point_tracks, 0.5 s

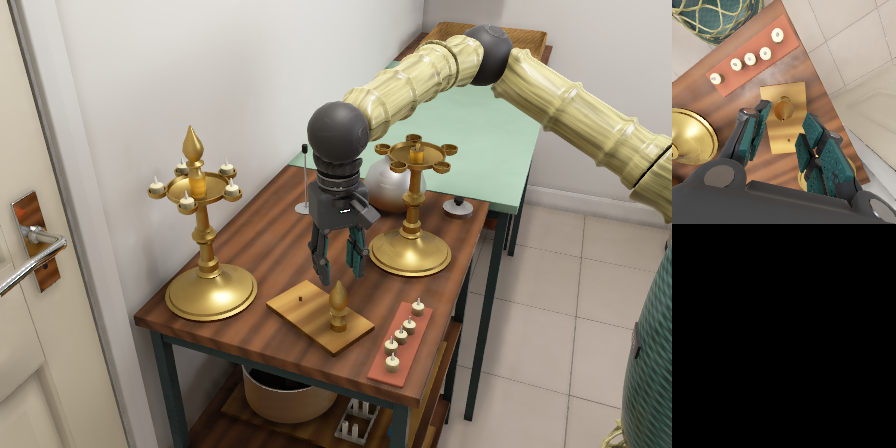R 4 65 987, 0 84 54, -94 19 -29, 44. Camera 727, 0 -85 -53
0: (337.3, 199.3, 0.922)
1: (356.0, 259.5, 0.996)
2: (318.5, 267.8, 0.978)

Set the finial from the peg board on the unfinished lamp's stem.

0: (337.8, 202.1, 0.925)
1: (356.1, 262.1, 0.999)
2: (318.8, 270.3, 0.980)
